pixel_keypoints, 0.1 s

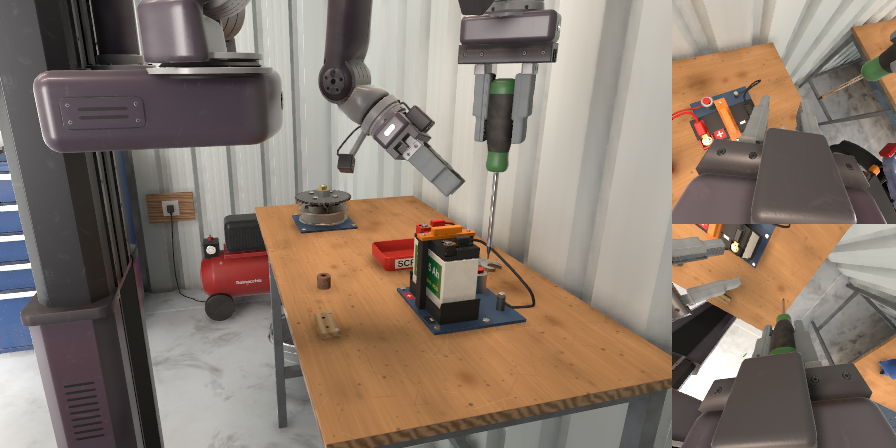R 188 -107 539, 2 95 31, 86 14 -48, 30. L 165 -59 676, 68 71 -18, -37 11 -92, 40. Base. Camera 395, -1 -95 -31

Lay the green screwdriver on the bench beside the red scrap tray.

R672190499653359487672361513 L543380490606441453620436450 B500500500
